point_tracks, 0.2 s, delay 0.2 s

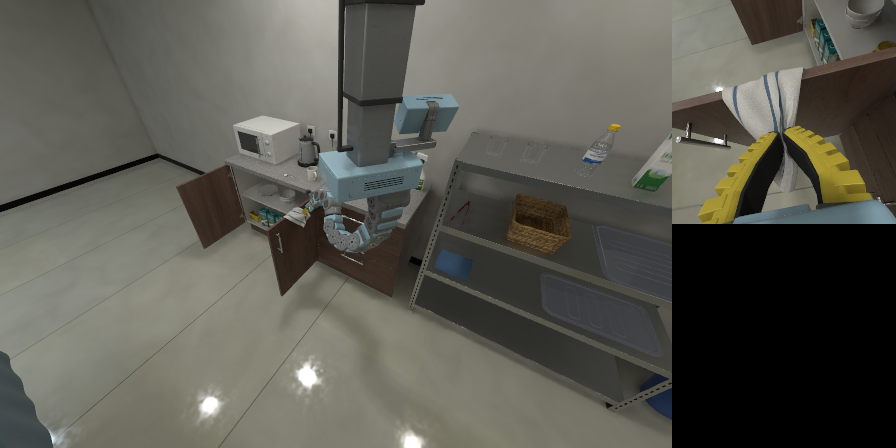R -206 -79 1642, -56 39 73, 51 -53 67, 1. Base. Camera 1816, 0 -78 -62
0: (312.7, 202.9, 1.554)
1: (302.8, 211.9, 1.635)
2: (304.7, 210.2, 1.649)
base: (0.000, 0.000, 0.000)

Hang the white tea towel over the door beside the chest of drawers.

0: (313.9, 213.6, 1.601)
1: (304.8, 222.6, 1.682)
2: (306.8, 220.8, 1.697)
